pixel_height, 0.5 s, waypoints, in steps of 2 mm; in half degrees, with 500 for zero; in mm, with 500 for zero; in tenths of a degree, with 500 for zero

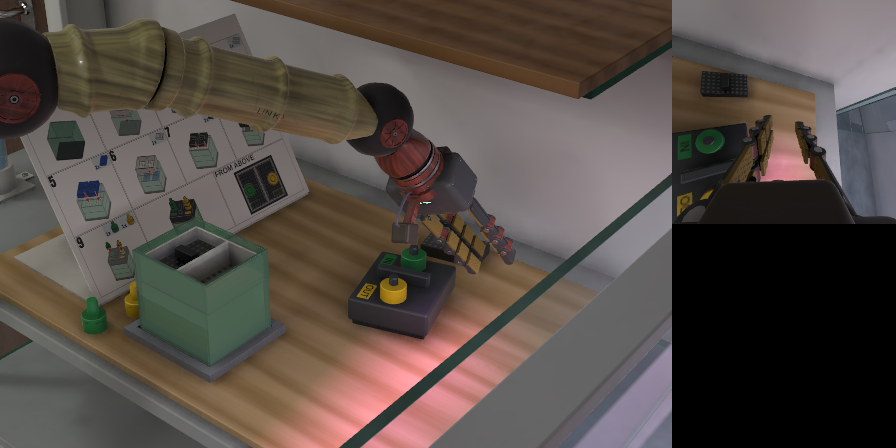R 193 723 1182, 53 80 29, 79 -35 -50, 36. Base. Camera 1681, 0 50 87, 100 0 0

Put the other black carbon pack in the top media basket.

R486249479500500500500 B526580500
